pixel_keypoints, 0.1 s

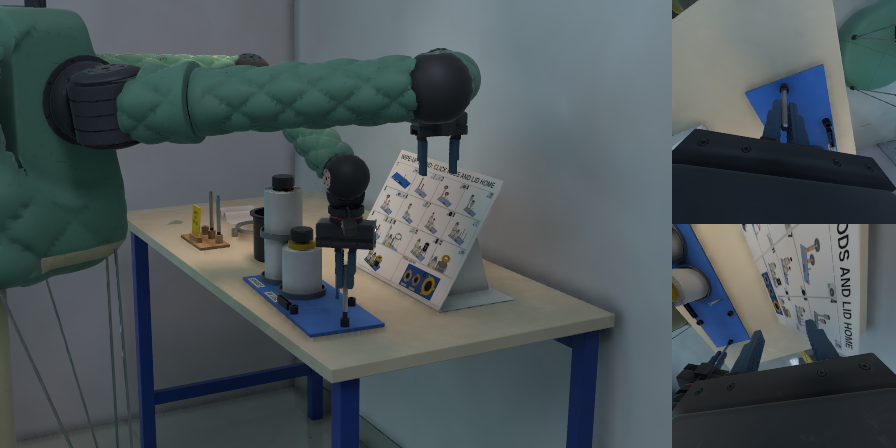R 215 -116 2182, 0 97 24, 94 -8 34, 58. L 19 112 2013, -1 97 25, -99 -5 16, 9. Base. Camera 697, 0 -97 -24

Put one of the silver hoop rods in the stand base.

R602332500 L508500501503589501513590501 B500500500
